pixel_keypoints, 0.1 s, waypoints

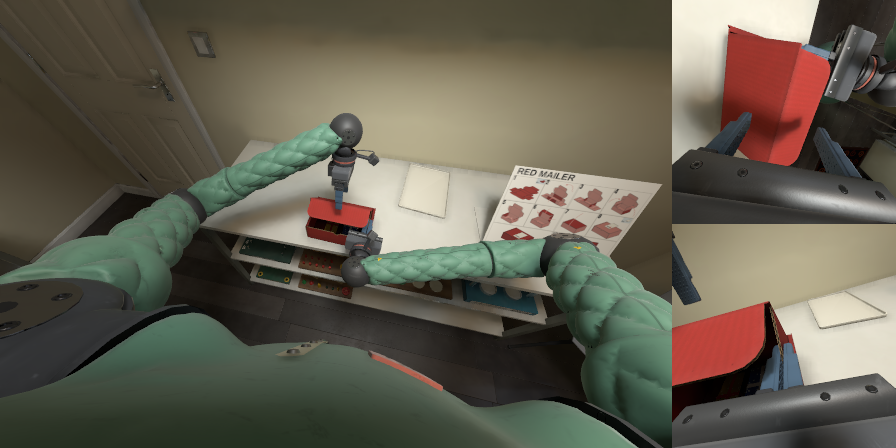R 115 -1 787, 27 -66 70, 96 24 -14, 2. L 20 -88 726, -3 74 68, -23 65 -72, 86. Base. Head 12 54. Camera 760, 0 -58 -82

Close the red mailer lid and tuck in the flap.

R525536501530498499533498501 L512407503504473500511446501 B500500500 E503495
